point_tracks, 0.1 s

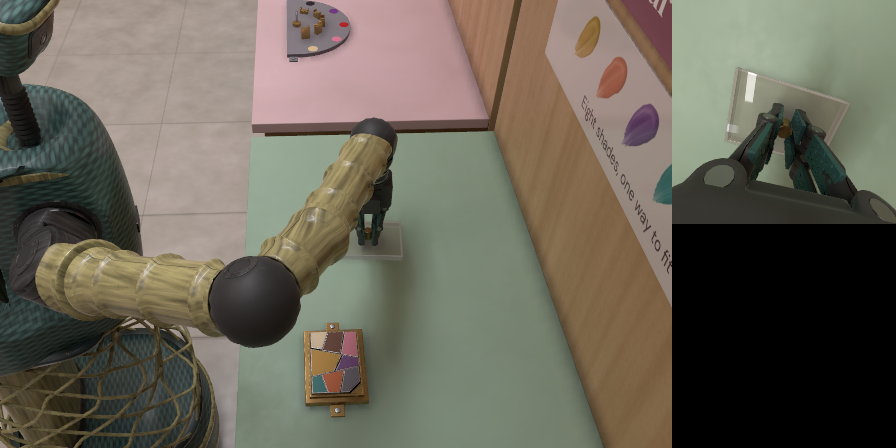R 66 14 1428, -1 71 70, 100 2 0, 14. Base. Camera 1052, 1 -71 -71
0: (369.7, 186.2, 1.344)
1: (358.8, 229.9, 1.428)
2: (375.4, 230.2, 1.428)
base: (0.000, 0.000, 0.000)

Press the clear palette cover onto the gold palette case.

0: (369.6, 185.0, 1.342)
1: (362.0, 228.9, 1.426)
2: (372.0, 229.1, 1.426)
